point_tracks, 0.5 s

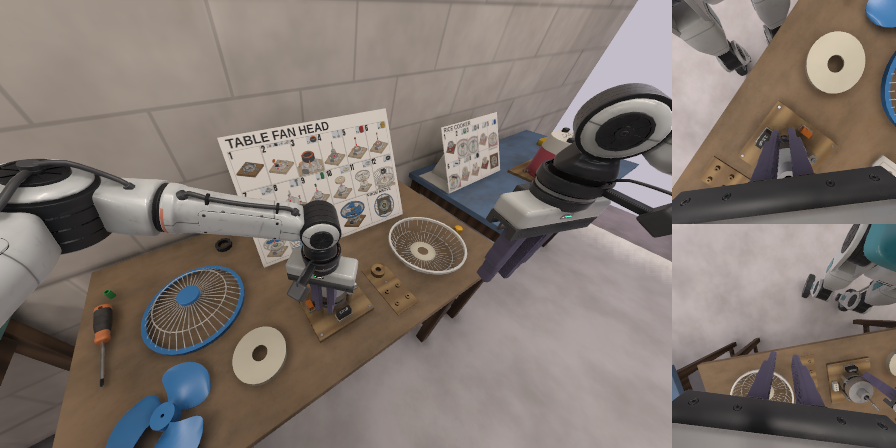R 288 85 405, 0 73 68, -98 14 -15, 28. L -26 191 526, 0 73 68, -97 -16 17, 17. Base. Camera 567, 0 -73 -68
0: (534.7, 221.2, 0.323)
1: (505.8, 267.8, 0.408)
2: (482.6, 272.5, 0.401)
10: (322.1, 274.9, 0.444)
11: (316.5, 302.5, 0.529)
12: (331.8, 306.0, 0.523)
base: (0.000, 0.000, 0.000)

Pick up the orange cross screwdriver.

0: (534.9, 221.2, 0.323)
1: (505.9, 267.8, 0.408)
2: (482.7, 272.5, 0.401)
10: (309.7, 264.8, 0.417)
11: (305.9, 296.0, 0.502)
12: (321.9, 298.8, 0.497)
